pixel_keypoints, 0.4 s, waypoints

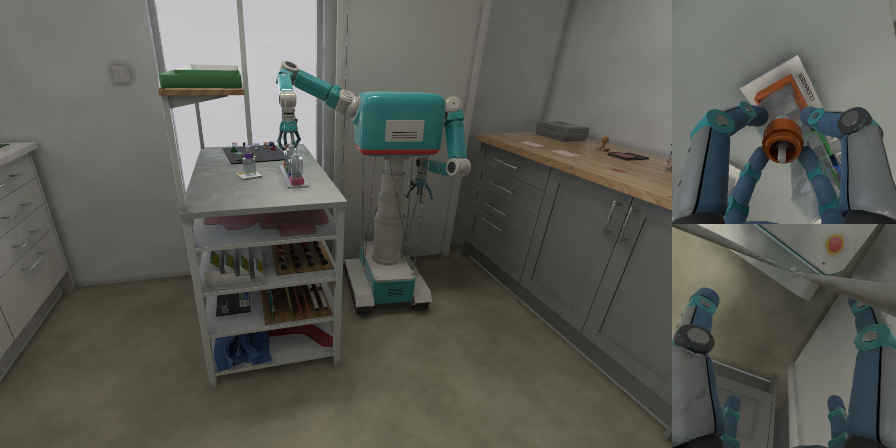R 505 -162 2230, -2 91 41, 8 -41 91, 126, tips 0 -73 123, 72 0 123, 0 72 123, -72 0 123. L -218 -355 1714, -2 91 42, 87 -20 46, 41, tips 0 27 123, 27 0 123, 0 -27 123, -27 0 123. Base. Camera 1356, 2 -91 -42

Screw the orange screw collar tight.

R584430500 L452346500455383504451387496t500496500i495500500m500506500r505500500 B500500500
